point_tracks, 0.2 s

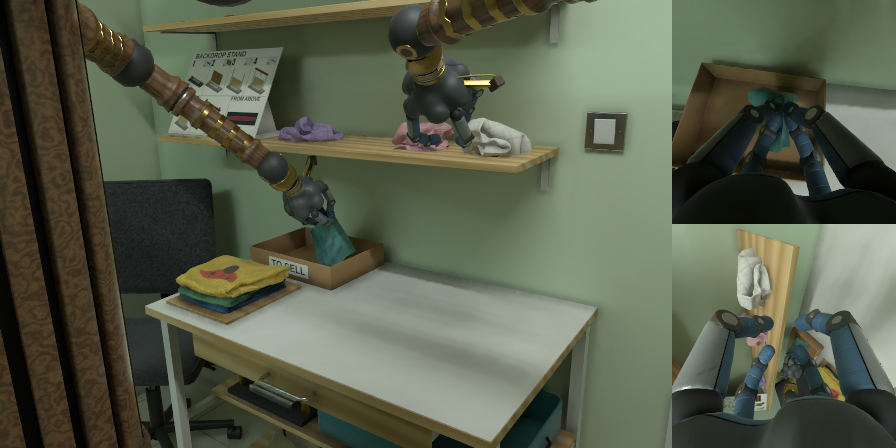R 225 -192 1134, 36 38 85, -80 59 8, 49, tips 0 -34 179, 35 0 179, 0 34 179, -35 0 179. L -28 -18 1682, 47 44 76, 80 -58 -15, 4, tips 0 11 182, 12 -2 182, 3 -13 180, -11 2 181. Base. Camera 617, -4 -96 -28
0: (435.6, 90.9, 1.031)
1: (463.0, 115.2, 1.131)
2: (434.4, 136.2, 1.136)
3: (0.000, -0.034, 0.179)
4: (0.035, 0.000, 0.179)
5: (0.000, 0.034, 0.179)
6: (-0.035, 0.000, 0.179)
10: (304.5, 197.2, 1.590)
11: (328.7, 214.4, 1.680)
12: (322.4, 219.1, 1.683)
13: (0.000, 0.011, 0.182)
14: (0.012, -0.002, 0.182)
15: (0.003, -0.013, 0.180)
16: (-0.011, 0.002, 0.181)
base: (0.000, 0.000, 0.000)

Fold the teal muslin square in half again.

0: (435.8, 90.9, 1.031)
1: (463.2, 115.1, 1.131)
2: (434.4, 136.2, 1.136)
4: (0.034, 0.000, 0.179)
5: (0.000, 0.035, 0.179)
6: (-0.034, 0.000, 0.179)
10: (305.1, 196.1, 1.591)
11: (328.8, 215.3, 1.679)
12: (323.2, 218.9, 1.682)
13: (0.000, -0.007, 0.172)
14: (-0.011, 0.000, 0.168)
15: (0.000, 0.007, 0.168)
16: (0.010, 0.000, 0.168)
